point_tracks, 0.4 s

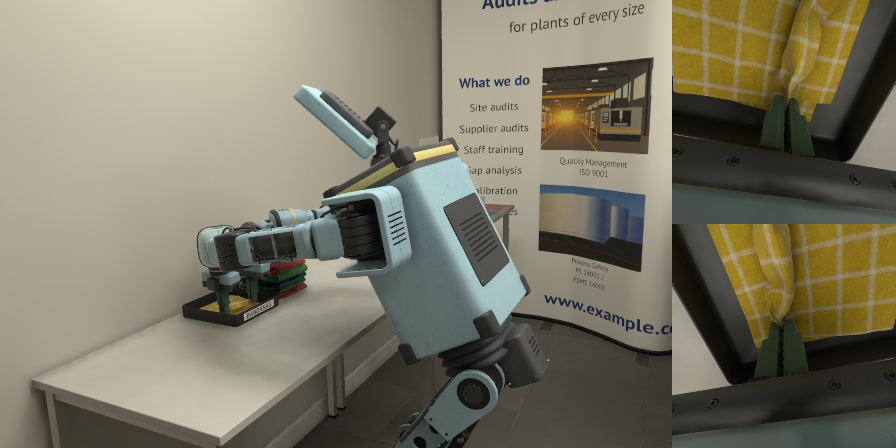R -268 235 1881, 0 98 19, -87 -10 48, 3. L -340 260 1782, 5 96 26, 86 9 -50, 3. Base. Camera 616, -4 -98 -19
0: (250.6, 260.1, 1.858)
1: (254.4, 296.8, 1.876)
2: (248.7, 295.7, 1.887)
10: (219.1, 271.2, 1.750)
11: (226.2, 309.0, 1.776)
12: (220.5, 307.7, 1.787)
base: (0.000, 0.000, 0.000)

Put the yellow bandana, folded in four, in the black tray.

0: (249.8, 262.0, 1.861)
1: (254.6, 298.7, 1.877)
2: (248.8, 297.7, 1.888)
10: (219.0, 273.2, 1.752)
11: (227.0, 310.9, 1.776)
12: (221.0, 309.8, 1.788)
